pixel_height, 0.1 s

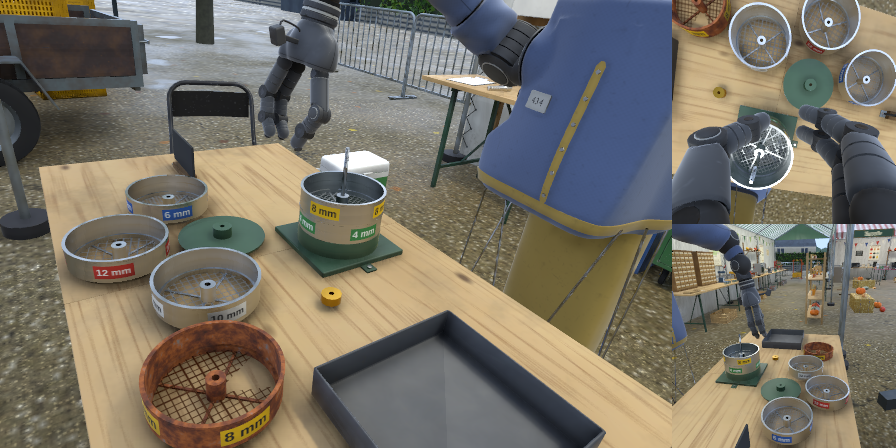R -62 213 729, -21 97 -12, -68 -6 73, 35, tips 0 -30 177, 15 29 178, -15 28 178. Camera 445, 4 46 88, 100 -9 0

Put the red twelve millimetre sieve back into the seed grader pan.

R257141215497503502499t500501499i500500500m500500500
